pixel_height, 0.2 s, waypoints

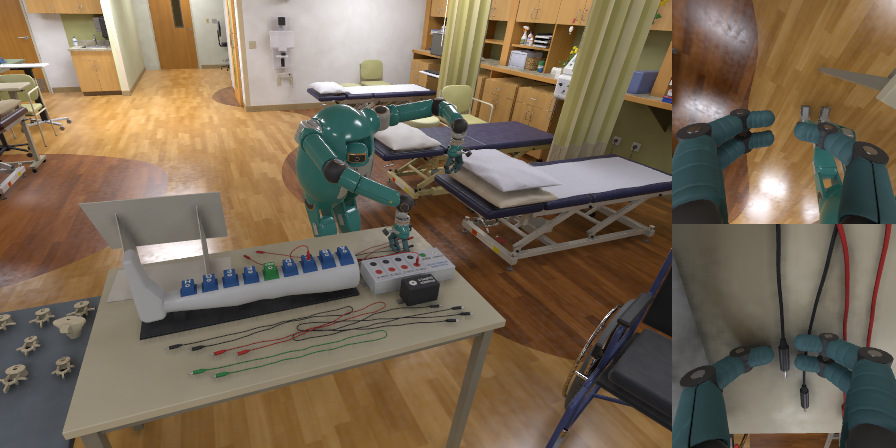R 281 909 1379, 0 100 2, -38 -1 92, 19, tips 0 -19 130, 12 18 130, -12 18 131. L 586 716 1810, 0 100 0, -74 0 -67, 18, tips 0 18 129, 12 -17 131, -12 -17 131. Base. Camera 912, 1 49 87, 100 -2 0

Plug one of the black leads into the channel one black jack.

R397253000500500500499t500500500i500500500m500501500 L451172196500500500501t500500500i500500500m500500500 B500500500
